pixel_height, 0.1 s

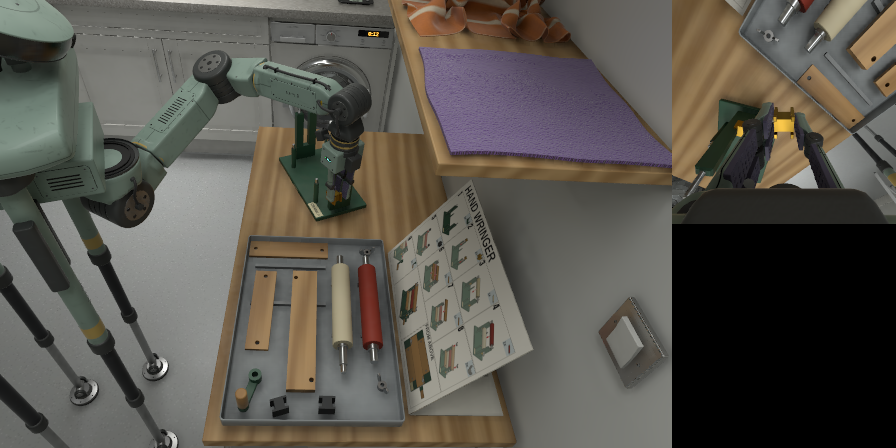R 51 723 826, -4 100 4, -75 0 -66, 24. Base. Camera 890, 5 71 70, 100 -7 0

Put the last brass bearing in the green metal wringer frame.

R333167208501482501476 B500500500
